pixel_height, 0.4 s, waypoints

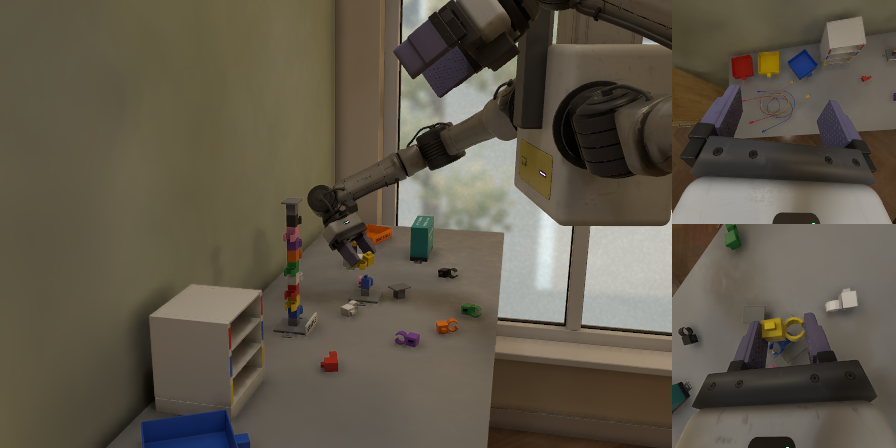R 64 525 1699, 56 69 -45, -72 15 -67, 47. L 102 36 829, -76 63 17, 41 26 87, 94. Base. Camera 643, 0 25 97, 100 0 0

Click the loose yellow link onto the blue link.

R360257110482469492492 L425069607 B500500500
